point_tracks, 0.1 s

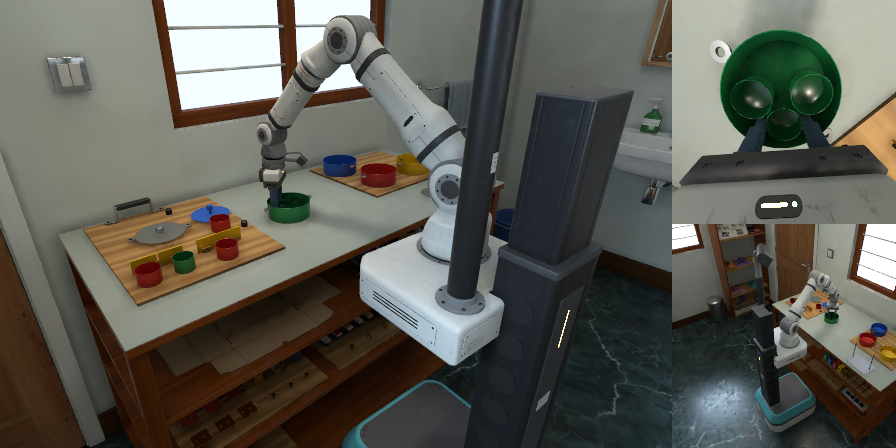R -183 -61 1296, 0 90 43, -8 43 -90, 50. Base. Camera 541, -1 -90 -43
0: (273.3, 166.1, 1.244)
1: (278.2, 199.0, 1.328)
2: (273.5, 207.9, 1.265)
base: (0.000, 0.000, 0.000)

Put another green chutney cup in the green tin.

0: (273.3, 166.5, 1.245)
1: (278.6, 198.5, 1.335)
2: (273.0, 209.1, 1.259)
